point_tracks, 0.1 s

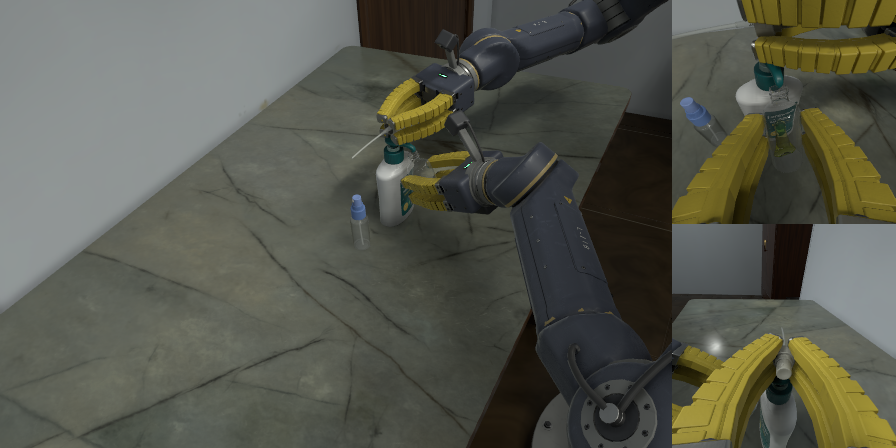R 83 -151 868, -76 57 -31, -61 -48 63, 4. L 145 -74 902, -45 -10 89, 75 -57 32, 36. Camera 1410, -12 -74 -66
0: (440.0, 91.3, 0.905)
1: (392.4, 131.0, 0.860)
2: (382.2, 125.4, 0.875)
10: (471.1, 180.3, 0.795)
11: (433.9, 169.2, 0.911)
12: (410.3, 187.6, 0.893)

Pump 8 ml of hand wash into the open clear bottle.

0: (439.9, 86.3, 0.899)
1: (391.4, 126.3, 0.856)
2: (382.7, 121.7, 0.869)
10: (470.9, 180.2, 0.796)
11: (427.0, 174.4, 0.906)
12: (417.1, 182.1, 0.898)
